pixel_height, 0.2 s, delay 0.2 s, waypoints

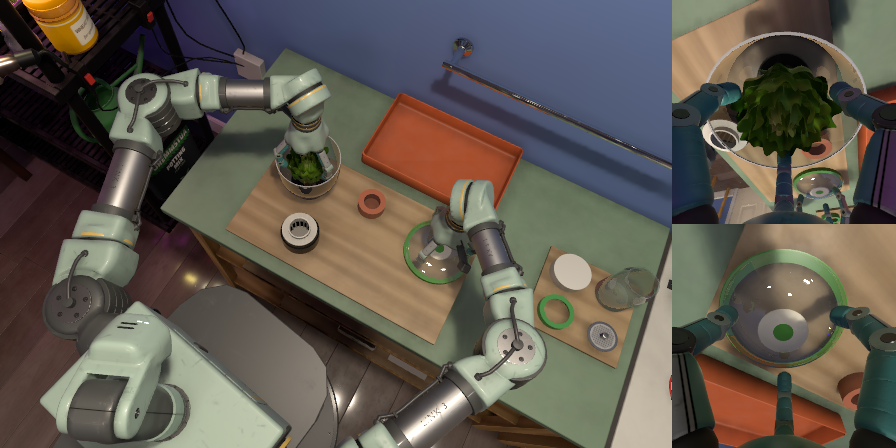R 273 1007 364, 0 100 0, -92 0 39, 99, tips 0 -58 147, 50 29 147, -49 29 147. L -36 939 546, 0 100 0, 31 0 95, 96, tips 0 57 147, 48 -27 147, -48 -27 147. Base. Camera 1070, 3 92 38, 100 -3 0

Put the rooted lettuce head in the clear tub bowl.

R440243064500499499501t500499500i500500501m500500500 L307158131500500500502t500502500i502500500m498499500 B500500500
